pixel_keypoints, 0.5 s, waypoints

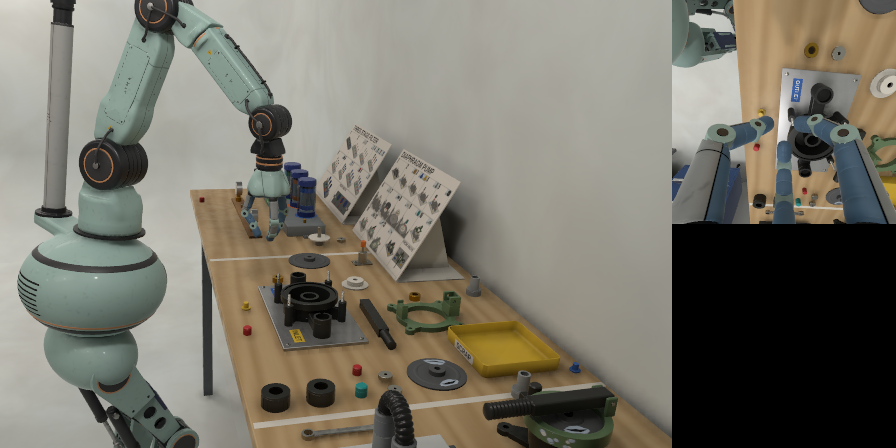R -157 18 1494, -6 95 31, 98 11 -14, 28, tips 0 -22 147, 19 11 147, -19 11 146. Base. Camera 641, 5 -95 -30

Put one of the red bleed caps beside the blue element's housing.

R418477410404559406430559416t500500499i500500500m500500500 B500500500
